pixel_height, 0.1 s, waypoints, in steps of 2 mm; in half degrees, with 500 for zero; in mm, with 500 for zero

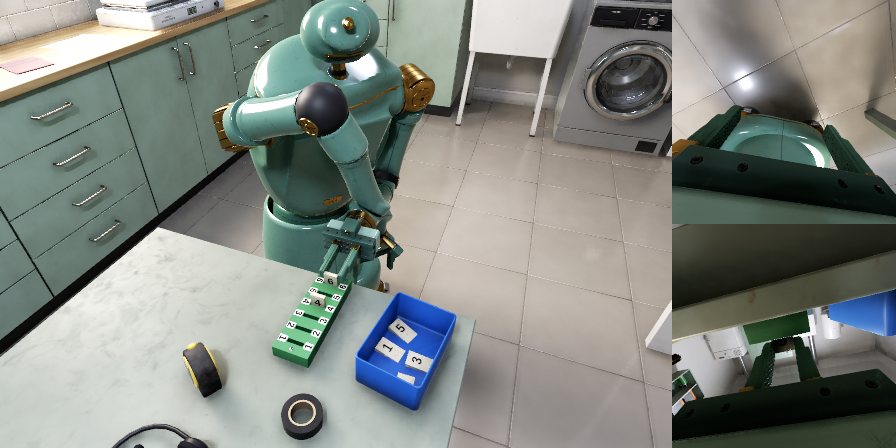R -18 584 607, -39 10 -91, 92 -1 -40, 27. L 87 872 908, 0 100 0, -88 0 -47, 110. Camera 1349, -1 61 79, 100 2 0

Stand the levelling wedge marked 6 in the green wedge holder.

R332271383501499501511 L371270239500500500500
